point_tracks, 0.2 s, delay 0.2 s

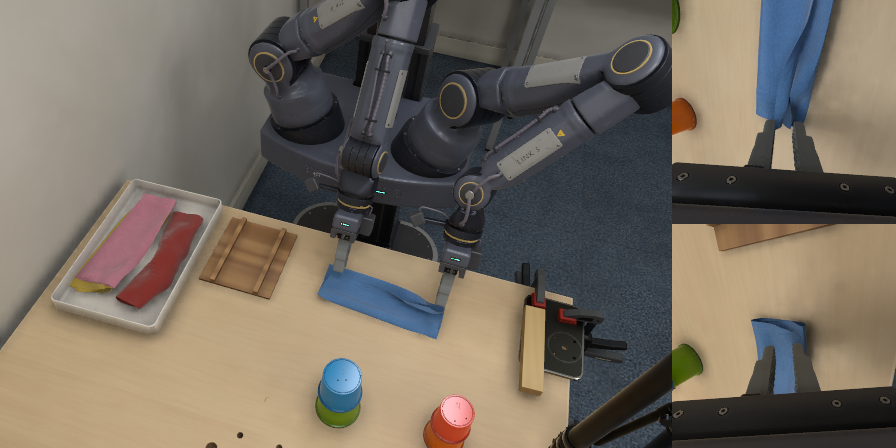R 9 77 1170, -19 90 40, 23 -35 91, 18. L 204 138 1130, -19 90 40, 25 -35 90, 18. Base. Camera 988, 6 -64 -76
0: (351.8, 206.7, 1.122)
1: (337.6, 265.7, 1.153)
2: (341.9, 257.9, 1.187)
10: (458.6, 239.5, 1.083)
11: (442.3, 290.6, 1.147)
12: (440.6, 299.7, 1.113)
base: (0.000, 0.000, 0.000)

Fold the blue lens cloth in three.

0: (355.1, 193.9, 1.117)
1: (340.7, 253.5, 1.147)
2: (344.9, 246.0, 1.181)
10: (462.9, 226.3, 1.077)
11: (446.2, 278.5, 1.141)
12: (444.8, 287.3, 1.107)
